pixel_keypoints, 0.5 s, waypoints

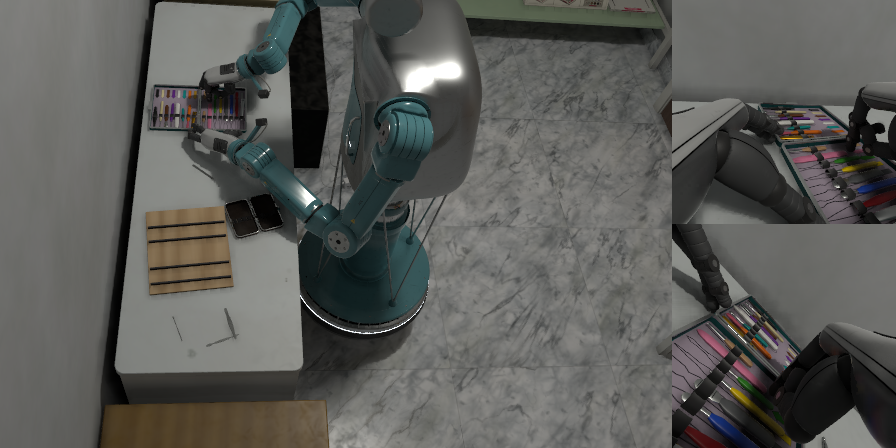R -342 -343 1900, -40 47 79, -92 -16 -36, 0, tips 21 44 81, 17 48 125, 6 43 75. L -316 -246 1836, -15 -36 92, 98 9 19, 96, tips 15 12 123, 21 -106 124, 4 -106 125. Base. Camera 1598, 13 -56 -82

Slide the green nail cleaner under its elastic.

R391263507383306507376304507t500500499i500500500m500500500 L380376500t500500501m500500500
